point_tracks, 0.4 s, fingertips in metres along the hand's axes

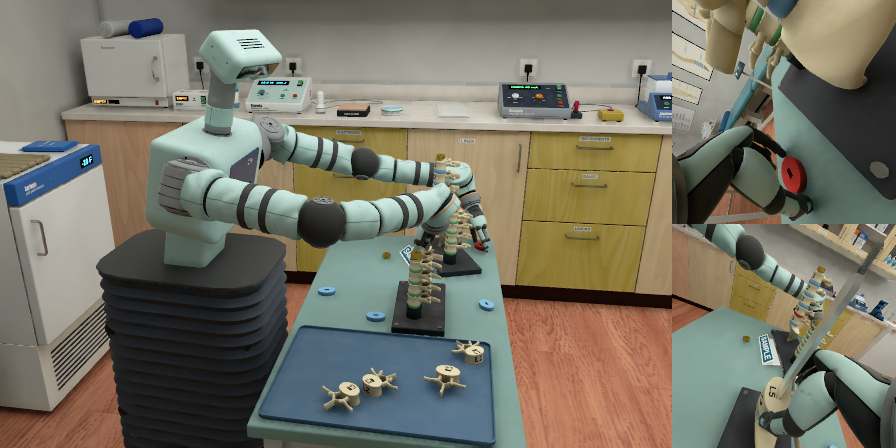R 196 65 1473, -30 82 50, 47 -33 82, 26, tips 13 13 104, 13 65 105, 6 38 52. L 417 59 1801, 25 88 41, -25 -35 90, 37, tips 13 -5 104, 13 -73 105, 5 -37 62. Base. Camera 724, -1 -93 -36
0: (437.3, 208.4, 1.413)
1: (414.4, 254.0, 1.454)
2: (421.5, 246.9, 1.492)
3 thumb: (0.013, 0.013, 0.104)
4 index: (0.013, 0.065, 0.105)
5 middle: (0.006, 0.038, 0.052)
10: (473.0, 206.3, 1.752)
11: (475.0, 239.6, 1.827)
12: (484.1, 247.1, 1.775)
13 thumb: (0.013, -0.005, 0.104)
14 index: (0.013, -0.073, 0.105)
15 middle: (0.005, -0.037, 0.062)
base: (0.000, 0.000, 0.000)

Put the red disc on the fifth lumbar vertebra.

0: (438.3, 208.9, 1.413)
1: (414.5, 254.4, 1.453)
2: (421.9, 247.1, 1.492)
3 thumb: (0.013, 0.011, 0.104)
4 index: (0.013, 0.067, 0.105)
10: (473.3, 206.6, 1.753)
11: (476.4, 241.3, 1.819)
12: (482.5, 246.3, 1.784)
13 thumb: (0.013, -0.010, 0.104)
14 index: (0.013, -0.066, 0.105)
